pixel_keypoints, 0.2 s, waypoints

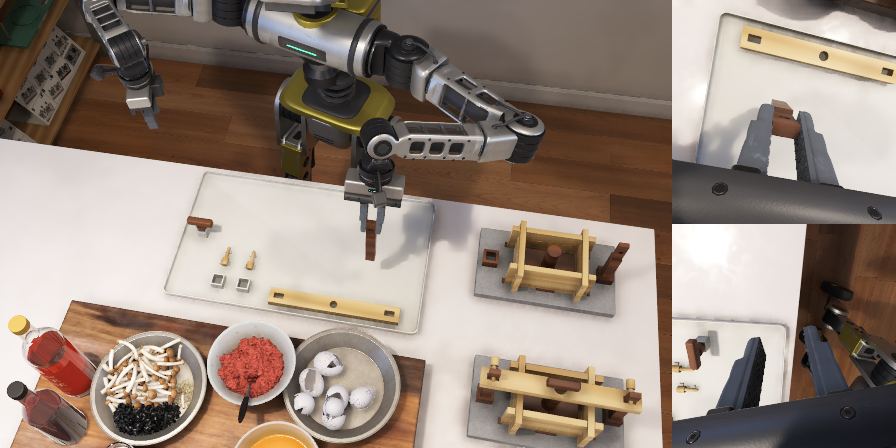R -411 -242 1570, 4 51 86, -10 -85 51, 34. L 71 4 1411, -3 77 64, -98 -15 13, 19. Base. Camera 1432, -4 -51 -86

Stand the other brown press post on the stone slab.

R303284500317352500318325500 L568428500558498499568501501 B500500500
